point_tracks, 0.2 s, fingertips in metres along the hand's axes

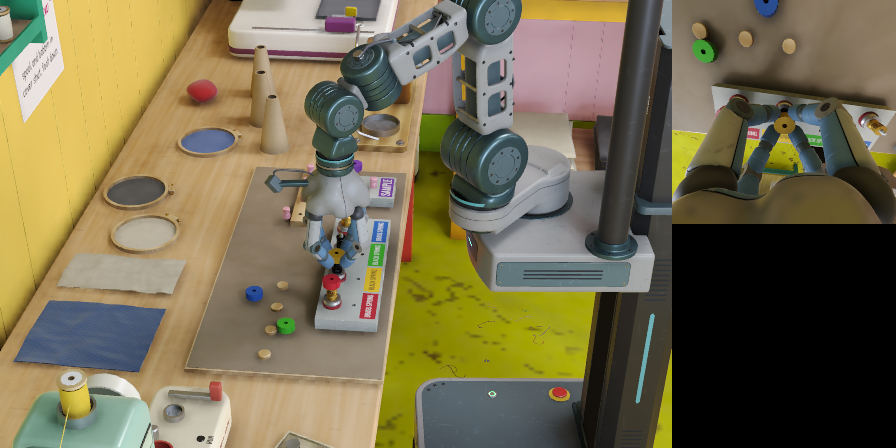R 1 48 1822, 1 84 54, 68 -40 61, 22, tips 0 -19 157, 21 0 158, 0 21 157, -20 0 157. Base. Camera 1096, -1 -84 -54
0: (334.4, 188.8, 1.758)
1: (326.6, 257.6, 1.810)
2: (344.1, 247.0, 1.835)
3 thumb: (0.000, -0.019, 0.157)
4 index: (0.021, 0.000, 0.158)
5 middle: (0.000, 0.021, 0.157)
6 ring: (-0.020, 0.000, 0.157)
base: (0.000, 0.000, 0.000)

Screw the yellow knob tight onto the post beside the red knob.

0: (334.5, 188.8, 1.758)
1: (328.0, 258.6, 1.807)
2: (343.0, 246.1, 1.837)
3 thumb: (0.000, -0.022, 0.157)
4 index: (0.023, 0.000, 0.158)
5 middle: (0.000, 0.023, 0.157)
6 ring: (-0.022, 0.000, 0.157)
